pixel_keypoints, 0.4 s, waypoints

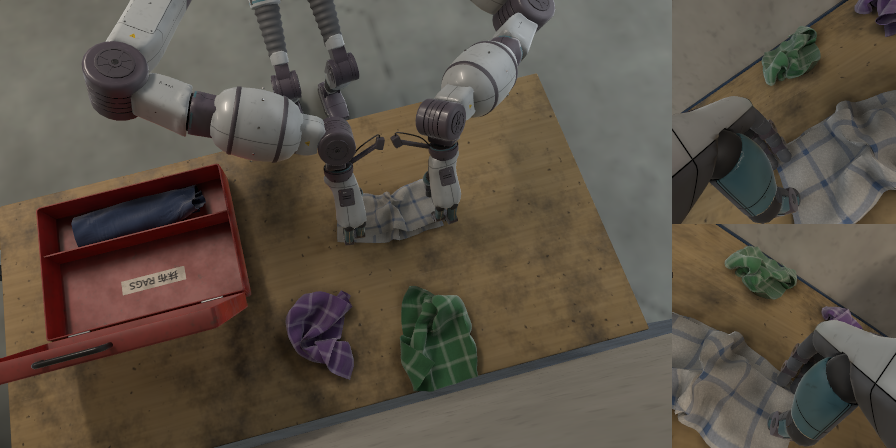R 41 -9 1246, 2 27 96, 13 95 -27, 36, tips 21 30 153, 30 86 154, 6 86 155. L 246 -53 1255, 3 26 96, -31 -91 26, 36, tips 21 -30 153, 30 -86 155, 6 -86 154. Base. Camera 2020, -4 -29 -96

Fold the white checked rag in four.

R516471500514475501517511499t500500500i500500501m500500500 L604445505592452506601486504t500500500i500500500m500500500 B500500500
